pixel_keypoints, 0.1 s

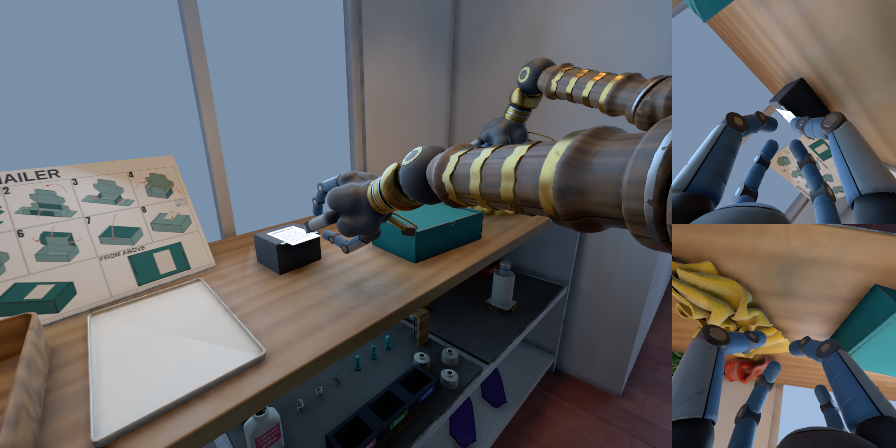R 435 -136 911, -17 77 62, -99 -13 -11, 115, tips 0 -48 179, 24 -1 181, 0 87 179, -19 0 179. L -25 -4 653, -55 23 80, 37 93 -1, 32, tips 0 26 179, 26 0 179, 0 -26 179, -26 0 179. Base. Camera 305, -6 -95 -30

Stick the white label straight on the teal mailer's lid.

R665374501666435501622425500t500501500i500500500m500501500r500500500 L518495479485523481479492477i500500500m500500500r500500500 B500500500
